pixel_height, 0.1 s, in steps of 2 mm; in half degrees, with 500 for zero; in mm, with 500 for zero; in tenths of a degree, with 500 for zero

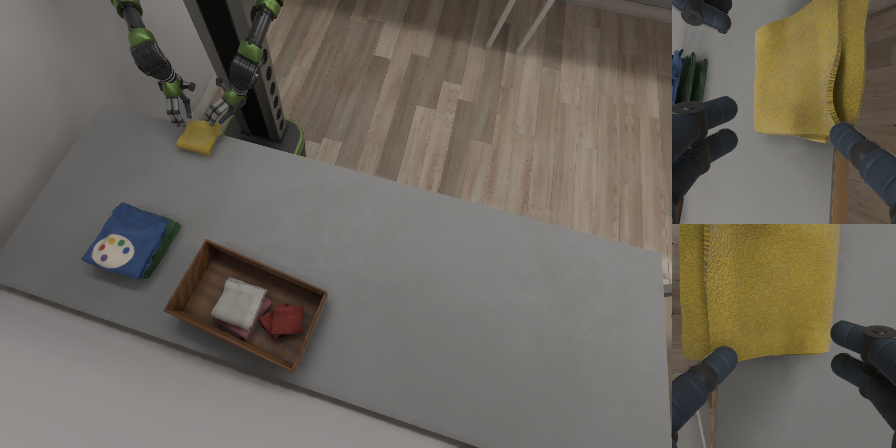R -563 975 772, 5 86 -50, -5 -50 -86, 60, tips 0 -39 146, 12 38 146, -12 38 146. L -447 985 773, -69 52 -50, 17 79 59, 59, tips 0 39 146, 12 -38 147, -12 -38 147. Base. Camera 1835, 1 94 34, 100 -1 0

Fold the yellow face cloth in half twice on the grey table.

R186116428492498486501t500500499i500500500m500500500 L214119424508501497501t500501500i500500500m500500500 B500500500
